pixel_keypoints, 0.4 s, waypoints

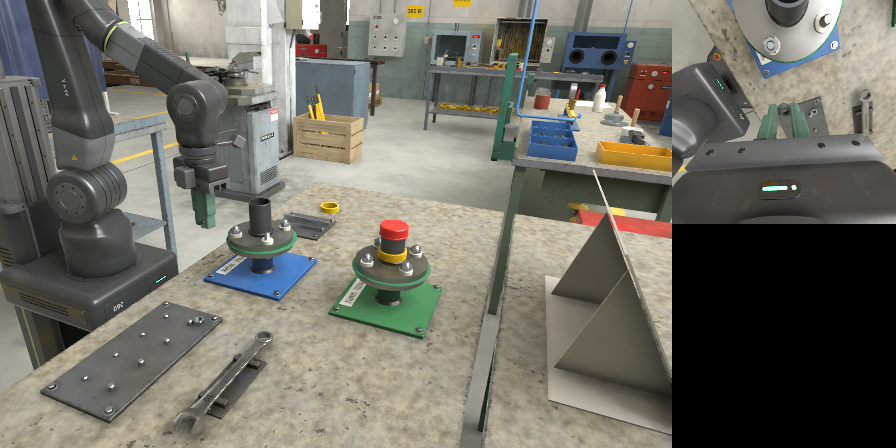R -258 -8 891, -3 92 40, 78 27 -56, 18. Base. Camera 523, 3 -92 -40

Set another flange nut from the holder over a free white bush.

R377380546377466531386465557 B500500500
